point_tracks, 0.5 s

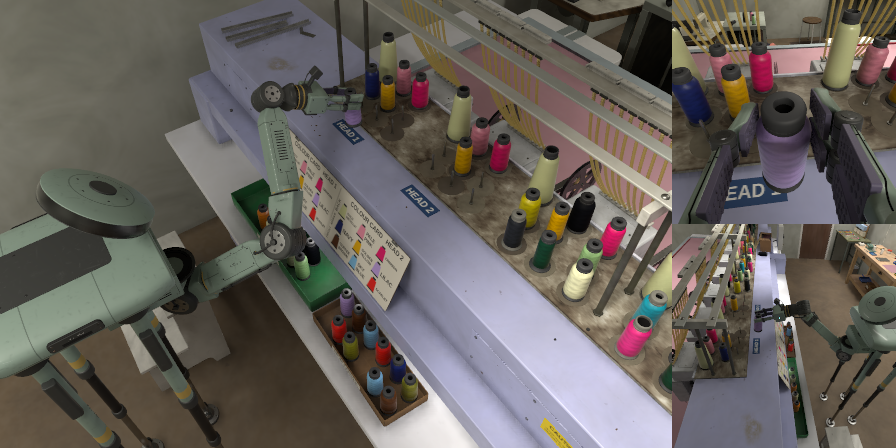R 41 -347 1557, 87 -12 47, 42 66 -62, 42. Base. Camera 1561, -7 -66 -75
0: (310.9, 96.1, 1.500)
1: (345.2, 89.7, 1.576)
2: (355.3, 101.8, 1.538)
base: (0.000, 0.000, 0.000)

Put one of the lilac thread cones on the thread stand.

0: (346.5, 79.9, 1.540)
1: (381.4, 76.7, 1.605)
2: (387.8, 84.2, 1.580)
